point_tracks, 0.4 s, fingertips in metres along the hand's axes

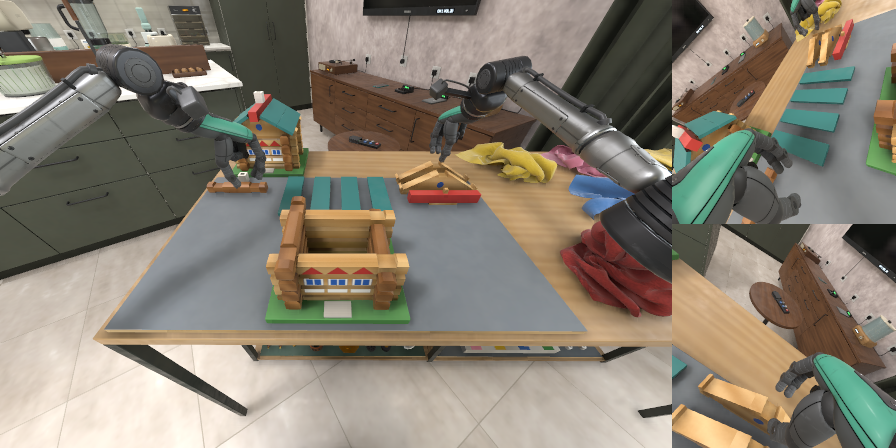R 281 -194 609, -1 73 68, 0 -68 73, 33, tips 14 22 124, 24 71 126, 7 71 125, -10 40 66, -21 39 60. L -188 -99 470, -1 75 66, -61 52 -59, 32, tips 15 -23 124, 24 -71 126, 7 -70 125, -10 -40 66, -22 -40 59. Base. Head 0 29. Camera 377, 0 -73 -68
0: (454.7, 103.4, 0.527)
1: (441.7, 156.3, 0.589)
2: (435.1, 147.5, 0.628)
3 thumb: (0.014, 0.022, 0.124)
4 index: (0.024, 0.071, 0.126)
5 middle: (0.007, 0.071, 0.125)
6 ring: (-0.010, 0.040, 0.066)
7 little: (-0.021, 0.039, 0.060)
10: (227.9, 114.8, 0.390)
11: (234.5, 181.0, 0.454)
12: (255.7, 171.2, 0.485)
13 thumb: (0.015, -0.023, 0.124)
14 index: (0.024, -0.071, 0.126)
15 middle: (0.007, -0.070, 0.125)
16 ring: (-0.010, -0.040, 0.066)
17 little: (-0.022, -0.040, 0.059)
base: (0.000, 0.000, 0.000)
head: (-0.001, 0.500)

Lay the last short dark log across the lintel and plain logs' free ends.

0: (454.6, 103.6, 0.527)
1: (441.6, 156.4, 0.590)
2: (435.0, 147.6, 0.629)
3 thumb: (0.015, 0.022, 0.124)
4 index: (0.024, 0.070, 0.125)
5 middle: (0.007, 0.070, 0.125)
10: (218.4, 116.4, 0.450)
11: (228.7, 175.5, 0.512)
12: (242.8, 165.2, 0.548)
13 thumb: (0.015, -0.024, 0.124)
14 index: (0.024, -0.071, 0.125)
15 middle: (0.007, -0.071, 0.125)
head: (-0.004, 0.501)
